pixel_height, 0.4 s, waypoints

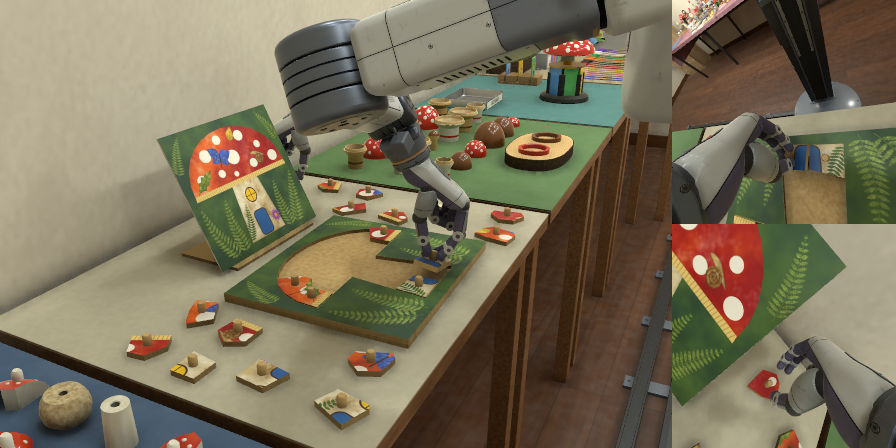R -108 424 1305, 0 100 0, -98 0 17, 34, tips 15 22 125, 24 71 126, 6 71 126, -10 41 66, -21 40 59. L 138 432 942, -16 98 -7, -99 -16 2, 4, tips 15 -37 124, 24 -58 125, 6 -54 126, -10 -41 61, -21 -40 55. Base. Camera 483, -1 38 92, 100 2 0

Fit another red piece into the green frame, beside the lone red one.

R287182037500499500488t500506500i500494500m500494500r500500500l500500500 L431252045502495498496t500496499i500502499m500502499r500500501l500500500 B500500500
